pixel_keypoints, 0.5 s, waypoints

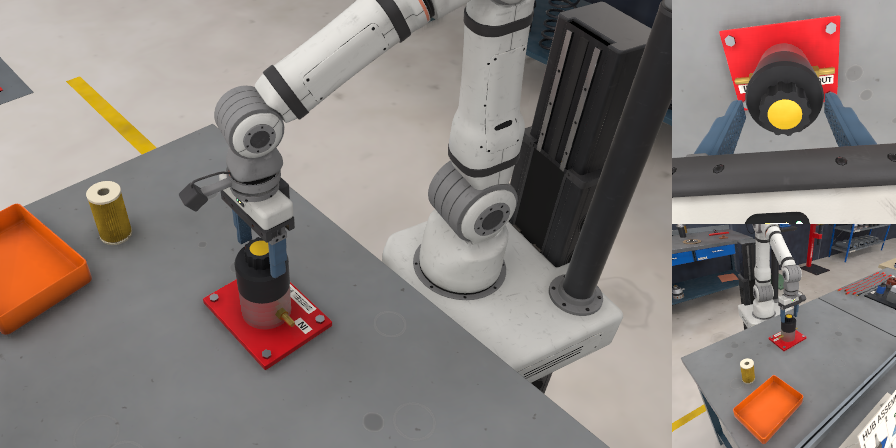R -108 39 979, -1 73 69, -63 -54 56, 75. Base. Camera 846, 0 -73 -69

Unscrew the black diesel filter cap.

R419444500435555512413522489
